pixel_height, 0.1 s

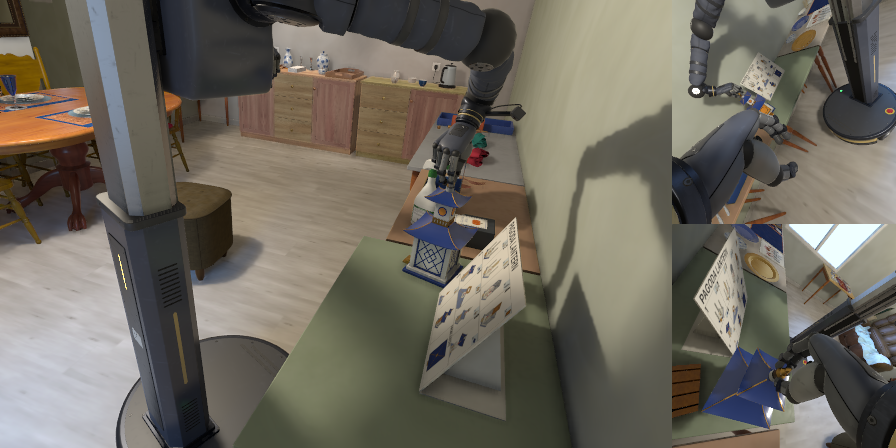R 304 342 912, 0 100 0, -68 0 -74, 10, tips 14 35 123, 24 61 125, 5 58 124, -10 40 63, -21 39 57. L -214 205 1271, 3 100 1, -50 1 86, 36, tips 15 -21 124, 24 -72 125, 6 -72 125, -10 -40 66, -22 -39 59. Base. Camera 607, 3 47 88, 100 -6 0

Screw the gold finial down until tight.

R450181262500533500490t503517494i498489496m500493497r500500498l501501498 L261084401t500500500i500500500m500500500r500500500l500500500 B500500500
